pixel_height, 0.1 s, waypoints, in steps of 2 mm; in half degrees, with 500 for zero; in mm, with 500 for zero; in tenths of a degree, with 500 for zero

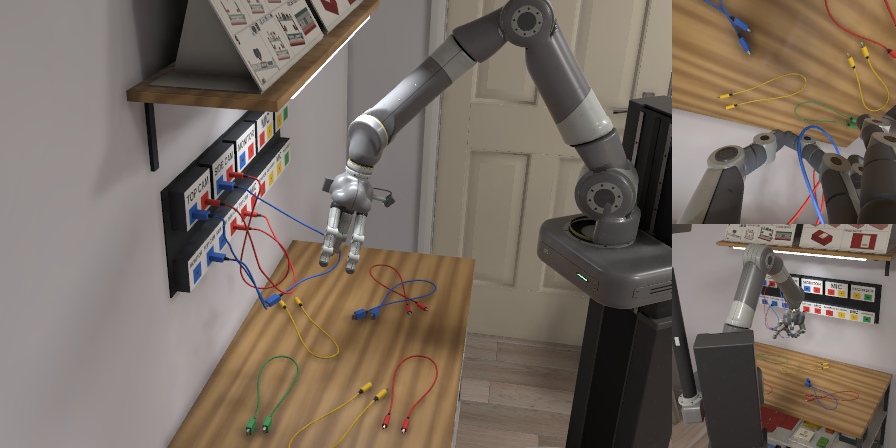R -2 823 1636, -31 94 -12, 12 -8 -99, 0, tips 0 -9 174, 30 102 173, 0 7 177, -30 103 172. Base. Camera 1852, 0 42 91, 100 -1 0

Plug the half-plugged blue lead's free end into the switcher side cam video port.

R347244514501501497500t500528483i500494503m500456469r500492503 B500500500
